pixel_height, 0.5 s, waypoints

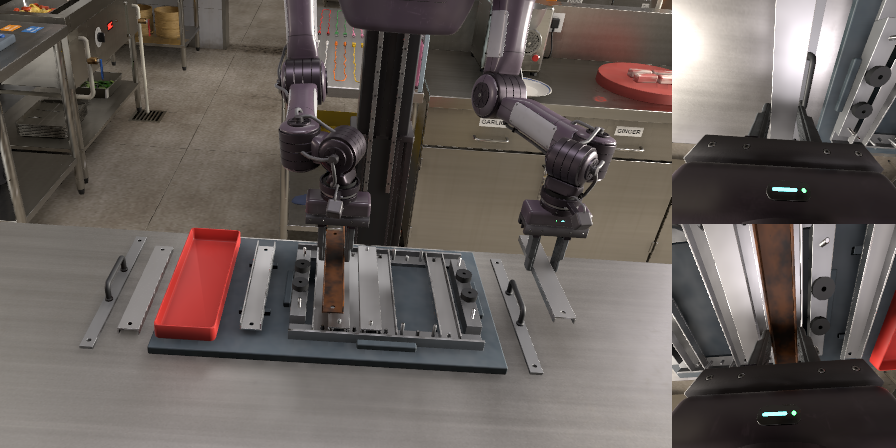R 41 651 959, 1 100 0, -100 1 1, 35. L 422 646 953, 0 100 0, -100 0 1, 35. Base. Camera 739, 3 52 85, 100 -7 0

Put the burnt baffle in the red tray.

R229246087500500501490 L541262094500500500465 B500500500
